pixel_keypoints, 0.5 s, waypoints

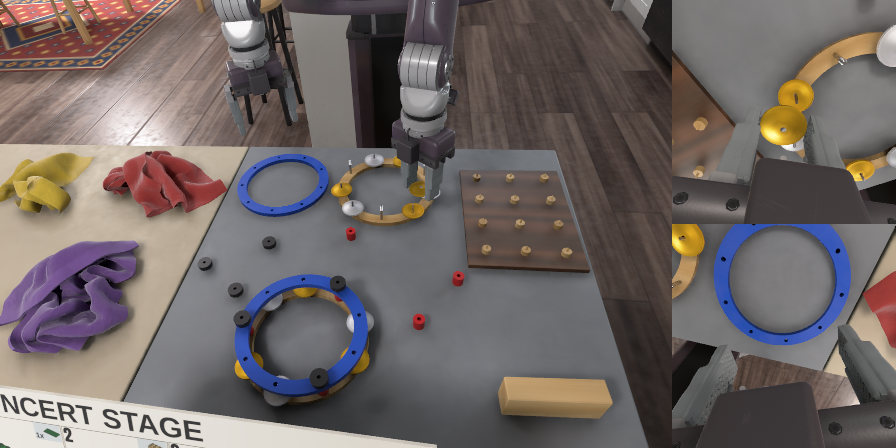R -135 -205 840, 11 69 71, -95 29 -14, 94. L 152 -69 761, 11 70 71, -65 -49 58, 41. Base. Camera 592, -10 -70 -71

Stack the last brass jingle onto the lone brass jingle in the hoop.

R416257500 L577360518565434514587454519 B500500500
